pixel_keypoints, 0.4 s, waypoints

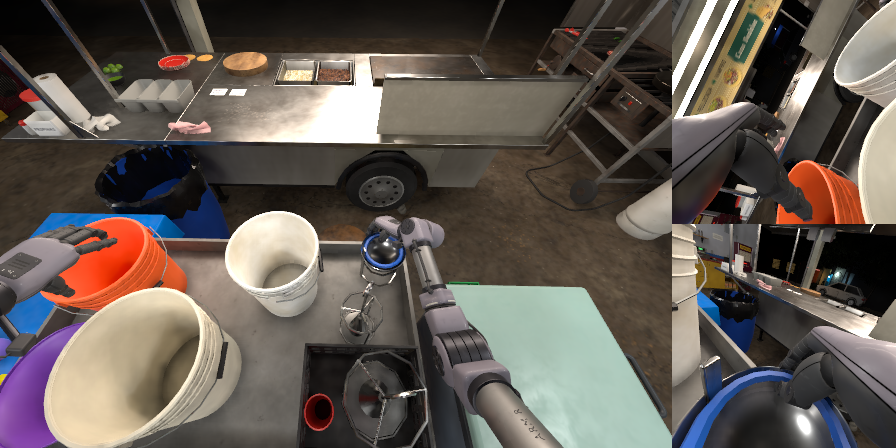R 124 53 878, -41 55 73, -43 -82 38, 0, tips 15 40 123, 21 54 125, 5 54 124, -11 50 121, -29 50 110. L -500 82 497, -28 17 95, -38 88 -27, 96, tips 15 12 123, 26 -105 124, 5 -106 125, -16 -106 122, -40 -102 103. Base. Head -11 54. Camera 893, 0 -58 -81

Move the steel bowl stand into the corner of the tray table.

R553494506535525506532518506t505527488i498479490m500488493r501492496l500500500 L201558500 B500500500
